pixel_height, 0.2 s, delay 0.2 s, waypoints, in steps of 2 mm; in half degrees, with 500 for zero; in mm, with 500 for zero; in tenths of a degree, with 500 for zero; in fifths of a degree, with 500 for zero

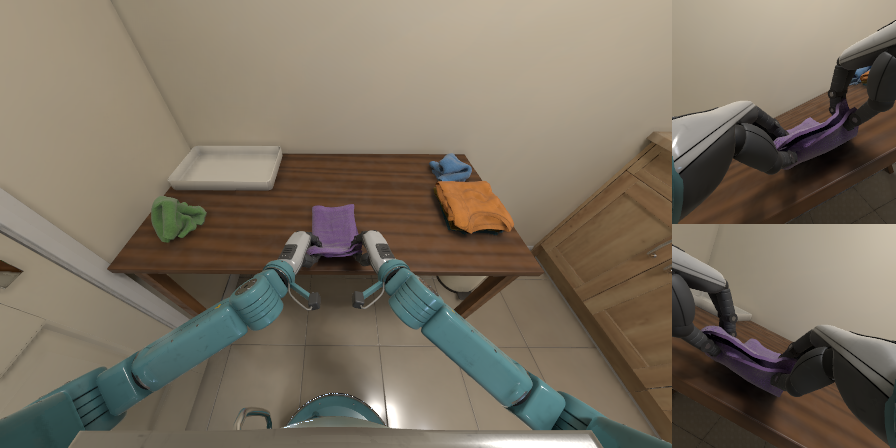R 52 480 330, -36 82 45, 1 -48 88, 2, tips 16 39 124, 22 55 125, 5 55 125. L -49 480 328, 36 82 44, 0 47 -88, 3, tips 15 -37 124, 21 -56 125, 5 -55 124. Base. Head 0 49. Camera 1352, 0 75 66, 100 0 0

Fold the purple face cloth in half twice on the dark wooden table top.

R355240444475499500498t501518493i498489496m500495498 L316241444475500500497t502483493i499513495m500505498 B500500500 E501500
